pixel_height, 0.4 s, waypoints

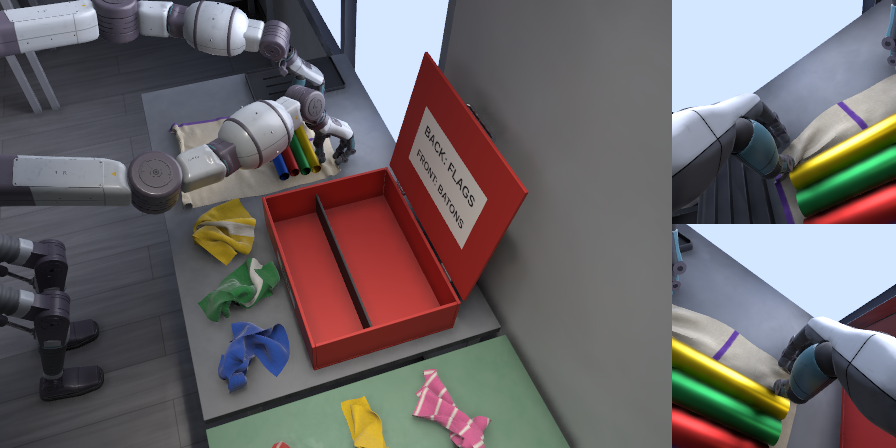R -19 1225 1236, -16 98 -6, 93 17 33, 24, tips 21 36 153, 30 81 154, 6 80 154. L -101 1225 1474, -17 98 -5, -93 -18 -31, 24, tips 21 -36 153, 30 -81 155, 6 -80 155. Base. Camera 1254, 0 78 63, 100 0 0

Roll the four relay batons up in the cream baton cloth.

R326156028500500500500t500501500i500500500m500500500 L302104028500500500500t500500500i500500500m500500500 B500500500
